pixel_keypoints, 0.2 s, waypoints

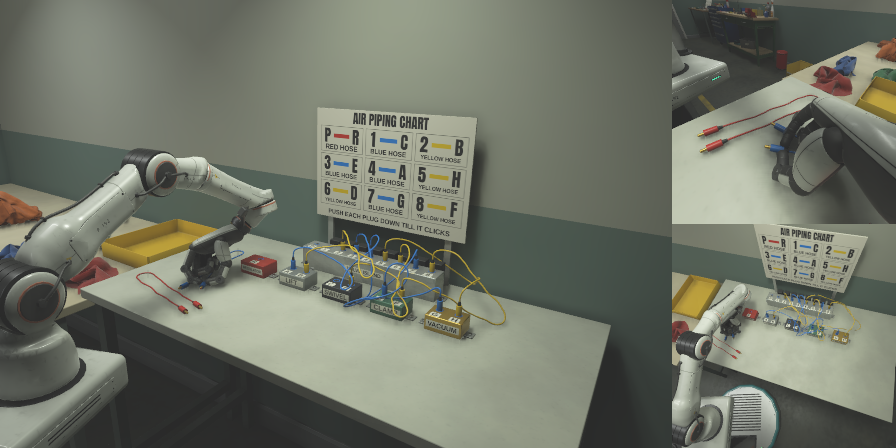R -375 179 1406, -7 98 -21, -99 -4 12, 0, tips 25 52 154, 29 79 156, 9 62 91, -14 58 82, -30 58 74. Base. Camera 596, 1 -95 -30

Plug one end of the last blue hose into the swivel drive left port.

R373517494370579494364579494t500507497i498494497m500502498r500502497l500501498 B500500500
